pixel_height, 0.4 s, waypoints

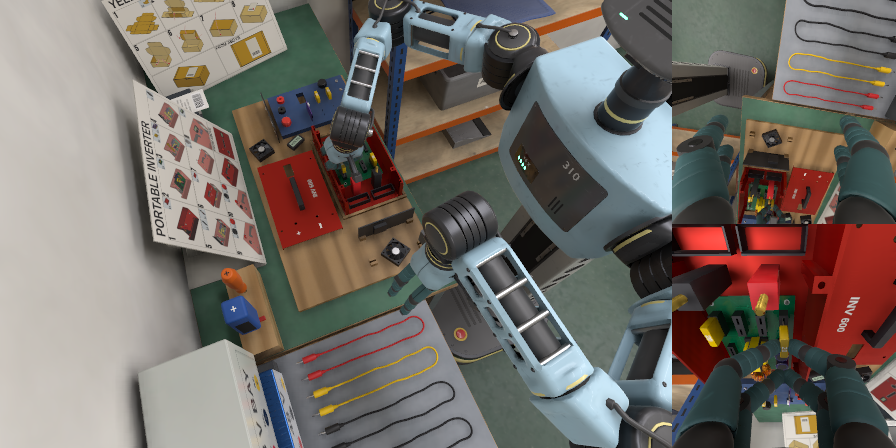R -41 811 576, -14 93 34, -93 -1 -36, 3, tips 19 -9 131, 19 10 131, -19 5 130, -19 -5 130. L 123 664 208, 0 100 0, -87 0 -50, 112, tips 19 66 131, 19 -66 131, -19 -66 131, -19 66 131. Base. Camera 896, -6 90 43, 100 6 0

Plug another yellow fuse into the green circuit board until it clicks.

R339158079497499503497t500514494i500478488m500481489r500519489 L430279232500501500500 B500500500
